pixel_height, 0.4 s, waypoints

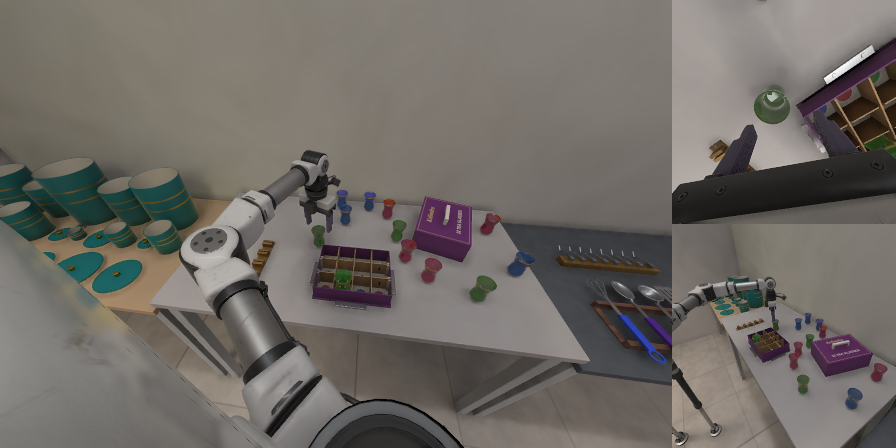R -59 505 582, 1 100 -1, 86 -1 -51, 72. Base. Camera 626, 0 65 76, 100 0 0

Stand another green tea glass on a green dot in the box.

R316220120501496500500 B500500500
